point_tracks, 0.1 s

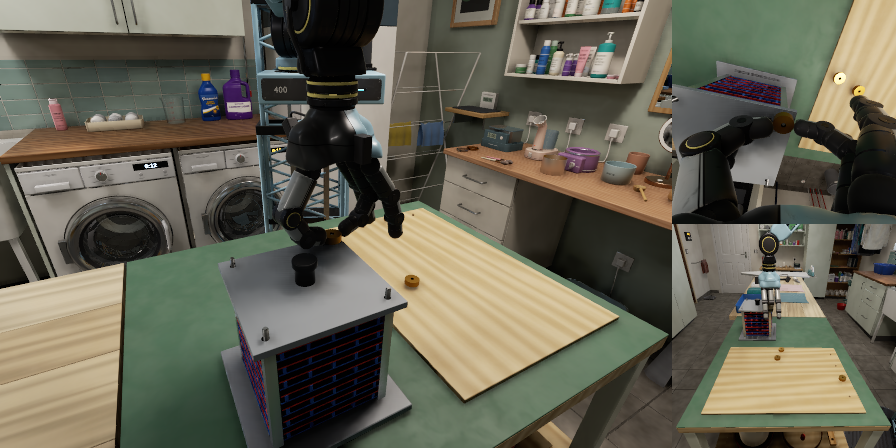R -5 18 495, 0 89 45, 80 -27 54, 24, tips 0 -25 157, 30 95 176, 0 22 160, -30 94 176. Base. Camera 413, 1 -90 -44
0: (331.5, 151.4, 0.441)
1: (318.7, 240.4, 0.483)
2: (344.1, 231.3, 0.507)
3: (0.000, -0.025, 0.157)
4: (0.030, 0.095, 0.176)
5: (0.000, 0.022, 0.160)
6: (-0.030, 0.094, 0.176)
base: (0.000, 0.000, 0.000)

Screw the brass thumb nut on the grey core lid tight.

0: (335.1, 128.4, 0.434)
1: (317.5, 222.1, 0.472)
2: (351.1, 211.1, 0.504)
3: (0.000, -0.033, 0.158)
4: (0.030, 0.111, 0.167)
5: (0.000, 0.029, 0.160)
6: (-0.030, 0.111, 0.167)
